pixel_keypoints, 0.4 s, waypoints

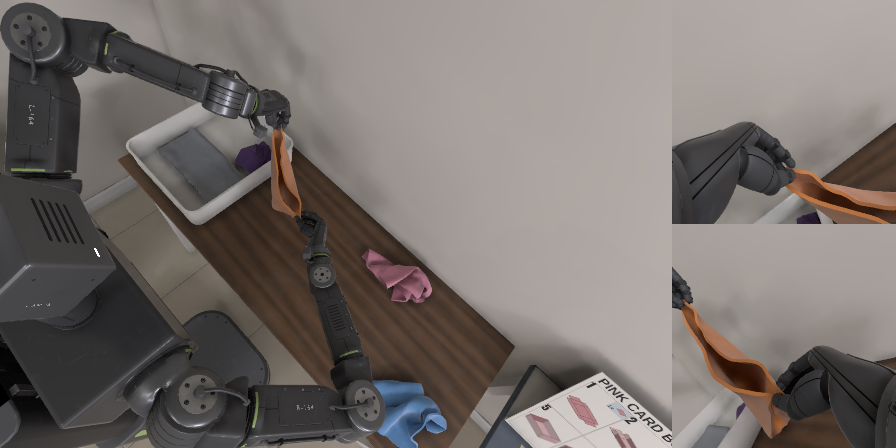R -100 -20 944, -74 -51 43, 67 -64 38, 0, tips 13 35 103, 18 47 105, 3 47 104, -11 43 102, -24 45 92. L -135 -236 819, -2 34 94, -67 69 -26, 0, tips 12 -35 103, 19 -47 105, 3 -47 104, -10 -42 102, -23 -44 91. Base. Camera 1828, 13 -45 -89

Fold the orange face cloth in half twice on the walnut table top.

R515515491473498481477491482t501511496i500492497m500497500r500499500l500499500 L435310523442361523450352521t502490496i499509497m500501500l500500500 B500500500
